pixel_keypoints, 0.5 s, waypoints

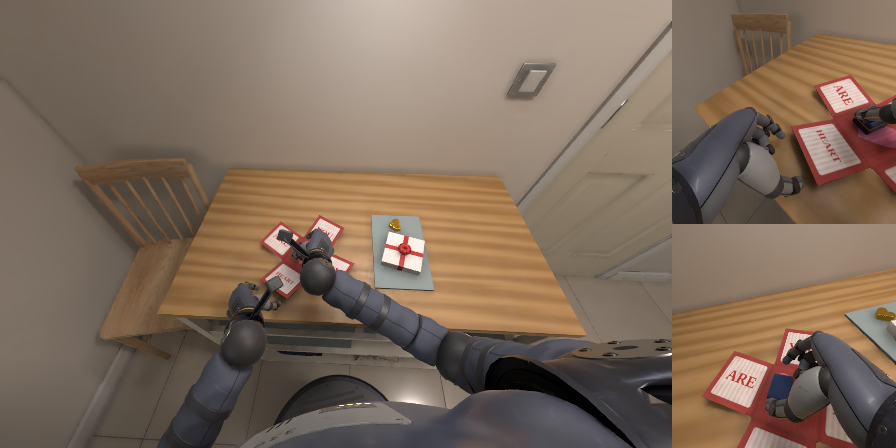R -97 59 699, -56 17 81, 55 -66 52, 36, tips 15 12 124, 15 82 125, 6 43 74, -10 41 66, -22 39 60. L -180 184 629, 27 22 94, 83 44 -34, 40, tips 15 -9 125, 15 -84 126, 6 -44 75, -10 -40 66, -21 -39 60. Base. Head -12 52. Camera 636, 0 -62 -78

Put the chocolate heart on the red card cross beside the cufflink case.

R521483464491512476505491481t500500500i500499500m500500499r500500500l501500499 L399610500439616498420595502t500500500i500500500m500500500r500500500l500500500 B500500500
